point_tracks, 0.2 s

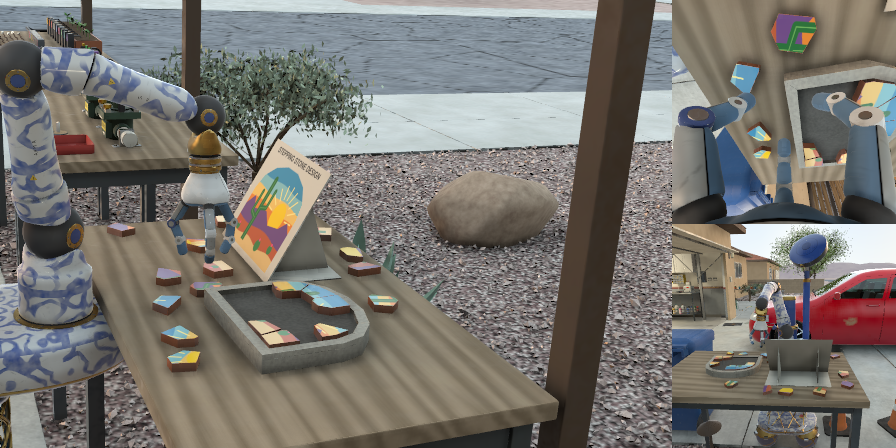R -244 48 1777, -2 98 21, 97 7 -23, 72, tips 0 -45 146, 38 22 146, -38 22 147. Base. Camera 709, 6 -95 -30
0: (204.3, 185.8, 1.751)
1: (181.6, 246.9, 1.787)
2: (227.9, 250.9, 1.766)
3: (0.000, -0.045, 0.146)
4: (0.038, 0.022, 0.146)
5: (-0.038, 0.022, 0.147)
base: (0.000, 0.000, 0.000)

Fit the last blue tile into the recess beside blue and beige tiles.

0: (204.4, 186.0, 1.751)
1: (181.7, 247.1, 1.787)
2: (228.0, 251.1, 1.765)
3: (0.000, -0.044, 0.146)
4: (0.039, 0.023, 0.147)
base: (0.000, 0.031, -0.001)
